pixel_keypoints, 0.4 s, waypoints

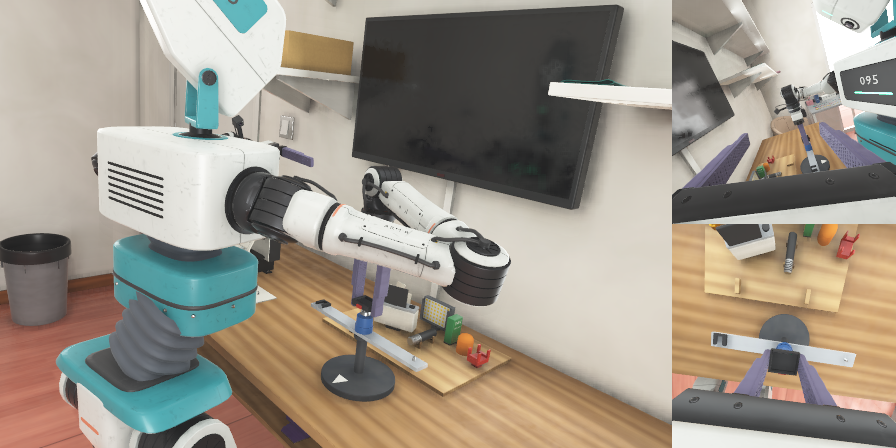R 64 167 1040, -10 96 26, 65 26 -72, 48. L -120 -140 1251, 68 32 -66, -73 30 -61, 128. Base. Camera 600, 9 -96 -26

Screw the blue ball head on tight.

R537537500515607509545631491 L423398500427426500474405500 B500500500
